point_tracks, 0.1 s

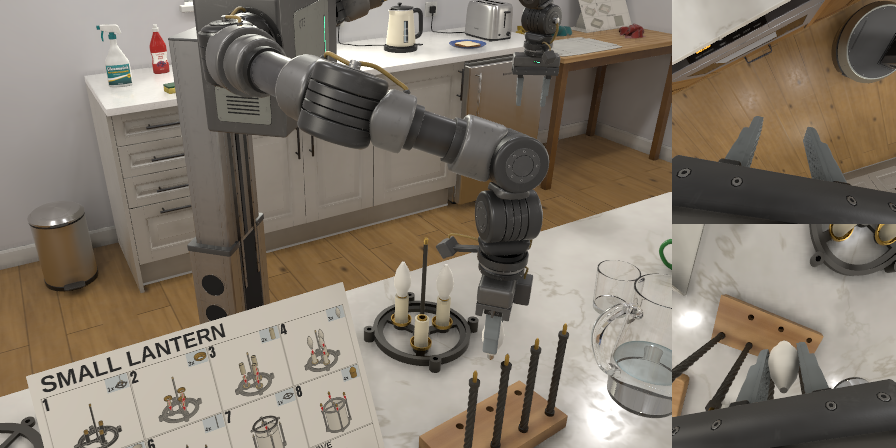R 238 172 959, 2 88 47, 36 -44 82, 31. L 508 -321 1647, 2 88 47, -99 -6 16, 50. Base. Camera 759, -2 -89 -46
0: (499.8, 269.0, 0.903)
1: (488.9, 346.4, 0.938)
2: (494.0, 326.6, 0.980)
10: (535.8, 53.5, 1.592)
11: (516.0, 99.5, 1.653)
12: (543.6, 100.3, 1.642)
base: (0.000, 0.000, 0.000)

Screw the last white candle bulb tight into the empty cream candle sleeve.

0: (496.3, 264.7, 0.909)
1: (489.5, 336.0, 0.956)
2: (487.1, 327.6, 0.974)
10: (535.7, 53.4, 1.592)
11: (516.0, 99.4, 1.653)
12: (543.6, 100.3, 1.642)
